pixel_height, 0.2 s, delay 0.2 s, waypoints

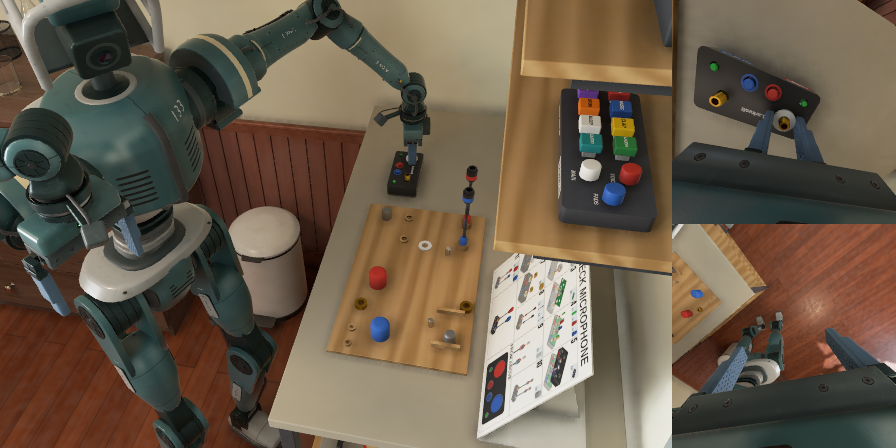R -340 619 566, 0 100 0, -60 0 -80, 110. L 139 1105 1393, 1 100 1, 5 -1 100, 29. Base. Camera 1152, -4 69 72, 100 6 0

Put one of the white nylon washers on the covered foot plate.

R099272534500500500500 L411157039500500501492 B500500500
